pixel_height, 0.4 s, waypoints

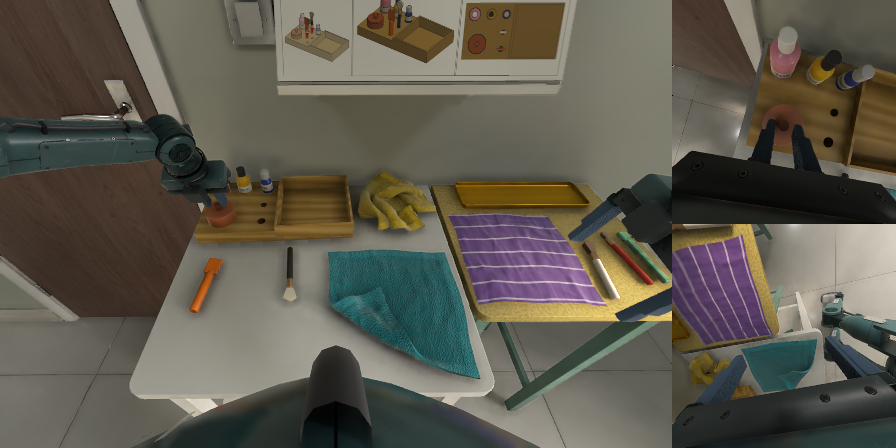R 354 332 238, -17 98 9, 0 9 -100, 110. L -265 443 504, -2 93 37, 100 0 6, 24. Base. Head 0 46. Camera 537, 0 72 70, 100 0 0

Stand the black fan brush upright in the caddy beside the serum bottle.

R603269206 L208189144500512506520 B501500500 E500500
